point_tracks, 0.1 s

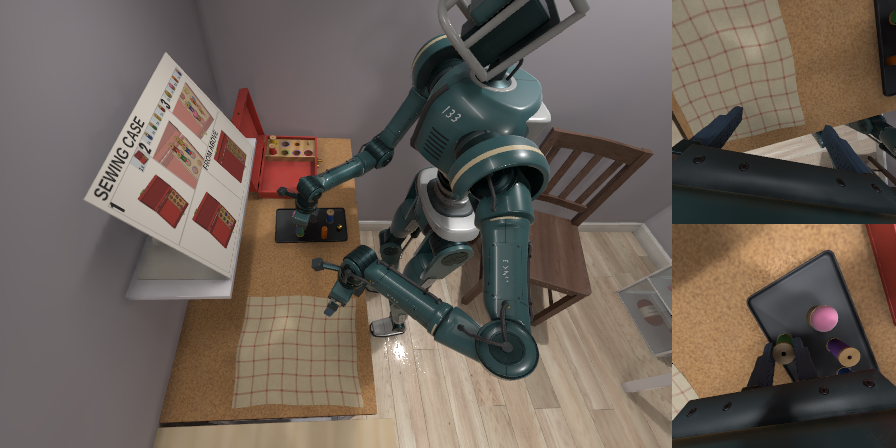R -124 9 1070, -24 53 81, 20 -79 57, 25. L 7 187 843, -22 50 84, 45 -71 54, 110. Base. Camera 949, 7 -58 -81
0: (304.3, 205.4, 0.972)
1: (297.1, 230.9, 1.057)
2: (300.6, 220.3, 1.083)
10: (349.2, 276.3, 0.743)
11: (347.9, 273.1, 0.879)
12: (326.6, 313.0, 0.808)
base: (0.000, 0.000, 0.000)

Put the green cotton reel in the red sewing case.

0: (303.5, 195.8, 0.938)
1: (297.2, 219.9, 1.030)
2: (298.9, 215.1, 1.042)
10: (349.2, 276.3, 0.743)
11: (348.0, 273.1, 0.879)
12: (326.6, 313.0, 0.808)
